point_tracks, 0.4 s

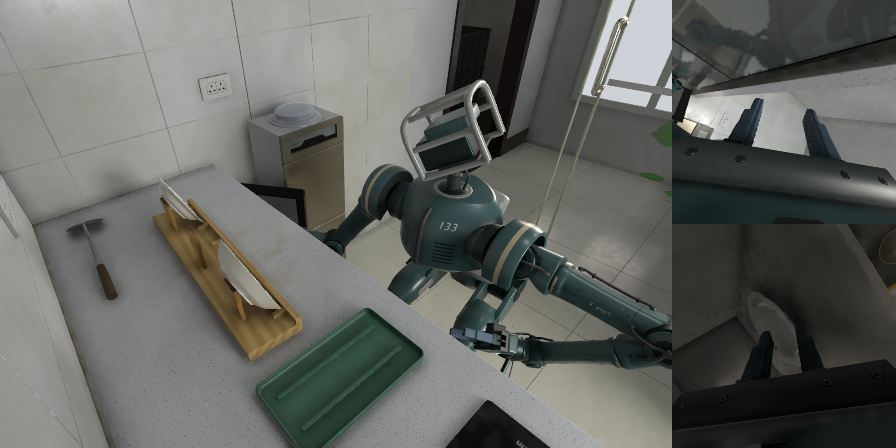R -443 139 1505, -73 65 22, 67 59 45, 28. L 310 270 942, -94 -29 -16, 25 -27 -93, 50. Base. Camera 1057, -3 -81 -58
0: (243.6, 238.4, 1.479)
1: (218.3, 254.6, 1.494)
2: (228.1, 261.3, 1.516)
10: (502.1, 343.6, 0.962)
11: (468.1, 331.9, 0.909)
12: (452.5, 332.0, 0.974)
base: (0.000, 0.000, 0.000)

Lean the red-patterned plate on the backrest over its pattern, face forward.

0: (251.3, 246.3, 1.500)
1: (221.7, 259.0, 1.476)
2: (228.6, 266.7, 1.506)
10: (502.0, 343.4, 0.962)
11: (468.1, 331.9, 0.910)
12: (452.5, 332.0, 0.975)
